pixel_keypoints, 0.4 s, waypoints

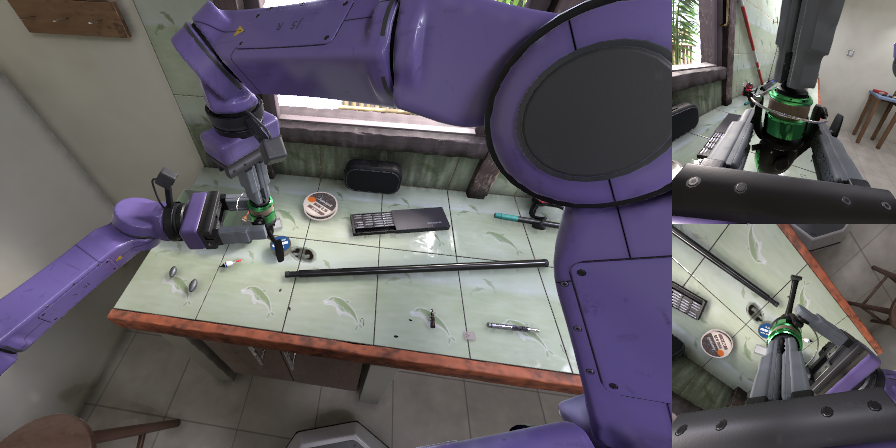R -127 -52 488, 0 64 77, -65 58 -49, 6. L -134 -13 533, 100 -6 5, 8 76 -64, 62. Base. Head -9 50. Camera 656, 0 -64 -77

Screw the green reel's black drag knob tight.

R404353500434437516407465484 L356494499422510505425466493 B500500500
